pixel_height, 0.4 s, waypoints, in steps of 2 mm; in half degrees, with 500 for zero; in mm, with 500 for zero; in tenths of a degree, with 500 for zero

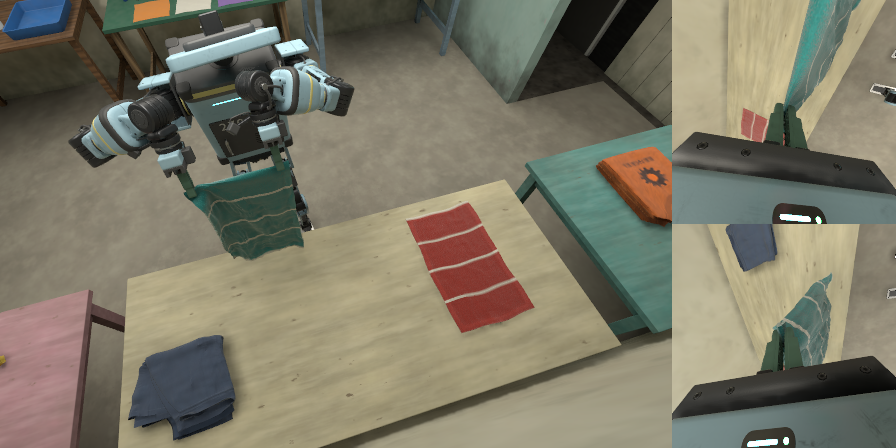R -411 674 502, 14 91 -40, -31 42 85, 4. L -182 672 584, 15 90 -40, -30 43 85, 4. Base. Camera 2000, -3 86 50, 100 4 0

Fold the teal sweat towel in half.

R190190663500500500496 L279164664501500499496 B499562494
